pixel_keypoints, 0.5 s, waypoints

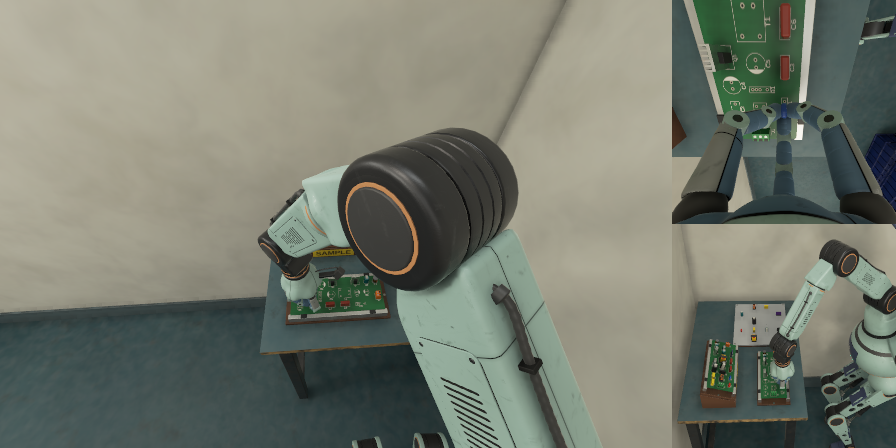R -66 201 692, 13 68 72, -43 69 -57, 2, tips 0 -10 146, 9 5 146, -6 4 146. Base. Camera 685, 0 -69 -73

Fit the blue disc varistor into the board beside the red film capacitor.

R464578502476612498472619505t500509496i491490494m504498498 B500500500
